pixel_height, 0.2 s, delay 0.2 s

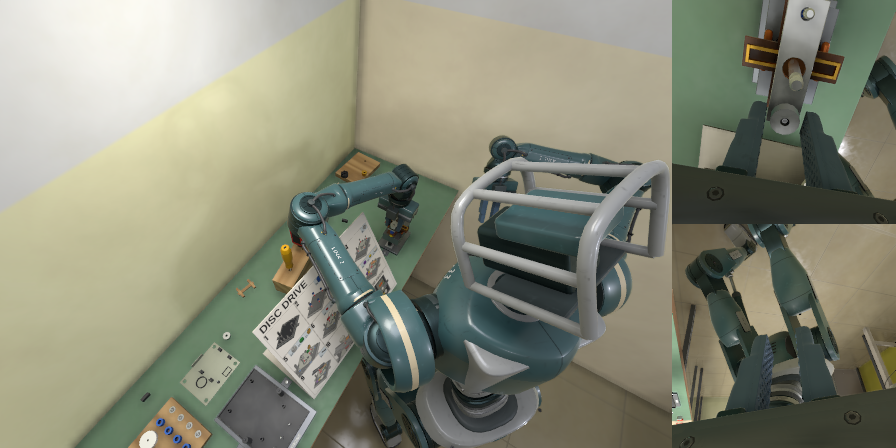R 441 763 589, -3 87 -50, 100 0 -5, 20. L 173 825 615, 0 100 0, 82 0 -57, 28. Base. Camera 958, -1 80 60, 100 1 0

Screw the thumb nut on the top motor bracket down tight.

R486217195 L393223133500409500500 B500500500
